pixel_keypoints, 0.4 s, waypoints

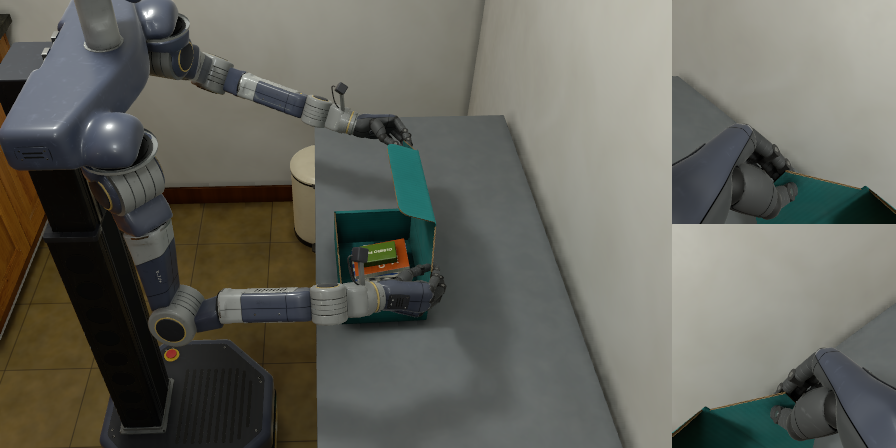R 188 92 1354, 49 -39 78, 86 35 -37, 0, tips 15 39 124, 21 52 125, 4 55 125, -12 57 122, -29 52 110. L 166 -186 1645, 58 72 -38, -80 42 -43, 0, tips 15 -38 124, 21 -52 125, 4 -53 126, -13 -56 122, -27 -50 109. Base. Camera 2044, 0 -72 -69

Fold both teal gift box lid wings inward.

R557603506584562502593569501t501510497i500496498m500498499r500497499l502498499 L529340495562387499565383498t501491497i500502499m501505498r500504499l500499500 B500500500
